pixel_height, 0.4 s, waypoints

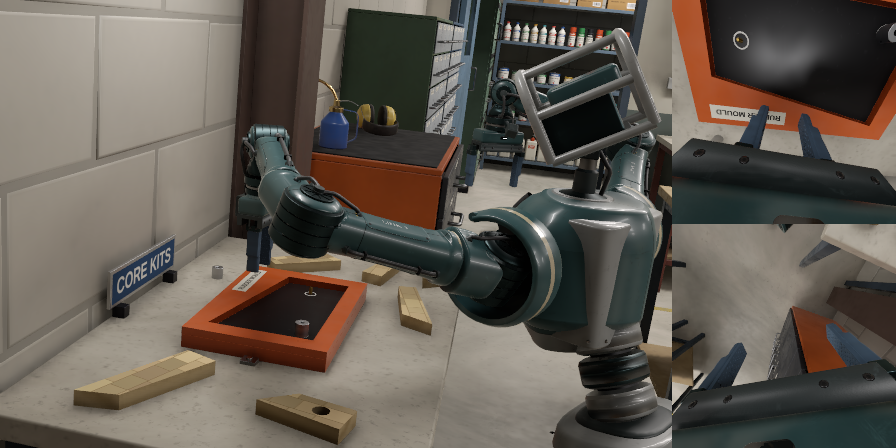R 400 327 1845, 0 100 0, -94 0 -34, 110. L -95 417 1335, 0 100 -1, -30 -1 -95, 42. Base. Camera 509, 2 24 97, 100 -10 0

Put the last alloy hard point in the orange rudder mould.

R491180183 L223250064501492500500 B500500500
